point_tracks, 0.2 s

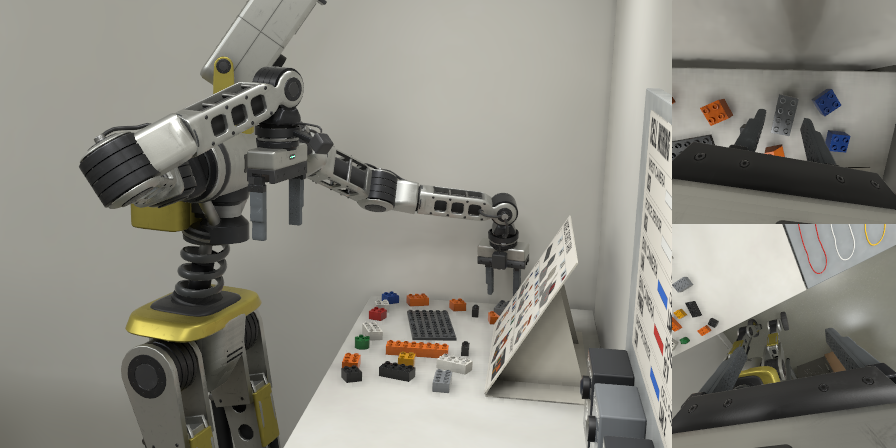R -89 1 1485, -1 98 21, -40 19 -89, 110. L 393 156 2276, 7 91 41, 92 10 -38, 50. Base. Camera 687, 1 -98 -21
0: (276.9, 145.8, 1.459)
1: (295.7, 215.8, 1.543)
2: (256.9, 231.9, 1.426)
10: (502.4, 243.3, 2.226)
11: (516.9, 291.2, 2.262)
12: (487.8, 287.4, 2.289)
base: (0.000, 0.000, 0.000)

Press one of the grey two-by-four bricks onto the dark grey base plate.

0: (276.9, 145.8, 1.459)
1: (295.7, 215.7, 1.543)
2: (256.8, 231.9, 1.427)
10: (502.2, 245.9, 2.228)
11: (517.0, 293.6, 2.265)
12: (487.9, 289.9, 2.291)
